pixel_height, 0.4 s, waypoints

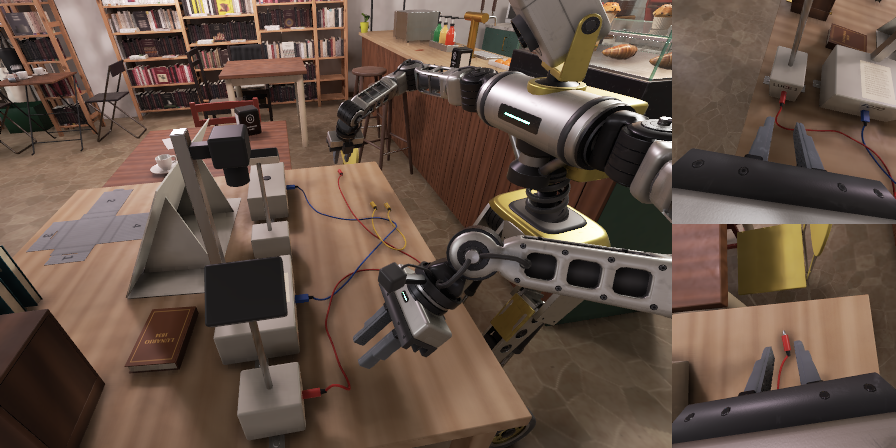R 3 490 1102, -14 89 44, 96 1 29, 29. L 30 429 300, -64 76 -10, -15 0 99, 28. Base. Camera 556, -2 57 82, 100 3 0

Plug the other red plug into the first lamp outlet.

R340170014501500499500 L365347127 B500500500
